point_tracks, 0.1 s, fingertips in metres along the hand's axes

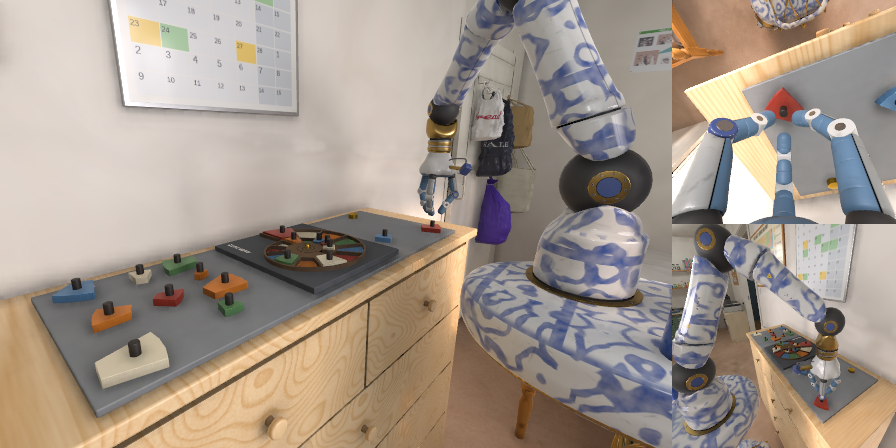R 260 -40 904, -2 96 27, -100 -2 1, 23, tips 0 -20 146, 17 10 146, -17 10 147. Base. Camera 266, 2 -96 -27
0: (437.0, 162.4, 0.872)
1: (440.7, 208.1, 0.904)
2: (424.4, 207.7, 0.904)
3 thumb: (0.000, -0.020, 0.146)
4 index: (0.017, 0.010, 0.146)
5 middle: (-0.017, 0.010, 0.147)
base: (0.000, 0.000, 0.000)

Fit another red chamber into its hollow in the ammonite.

0: (436.8, 168.6, 0.876)
1: (440.4, 213.8, 0.908)
2: (424.3, 213.5, 0.909)
3 thumb: (0.000, -0.019, 0.146)
4 index: (0.016, 0.009, 0.146)
